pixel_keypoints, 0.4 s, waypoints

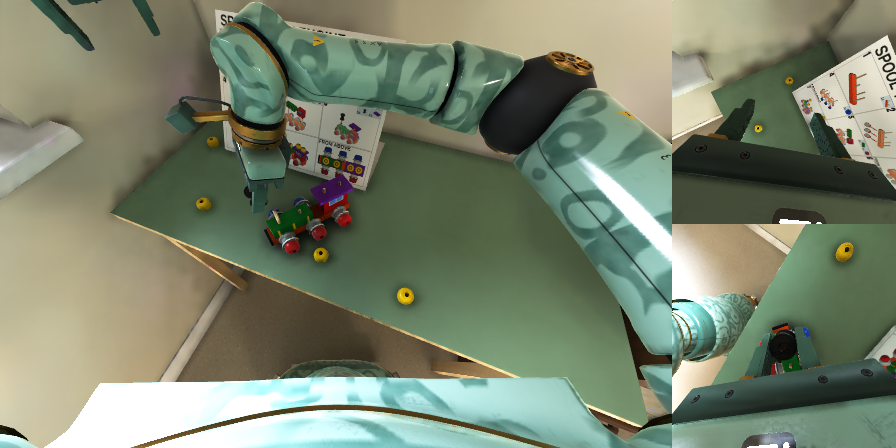R -141 -46 392, -29 60 74, -42 -78 46, 30. L -309 -274 316, -25 7 96, 85 -45 26, 78. Base. Camera 448, 0 -51 -86

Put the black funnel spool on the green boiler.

R450365529445462536441451500 L190091499318198500242222499 B500500500
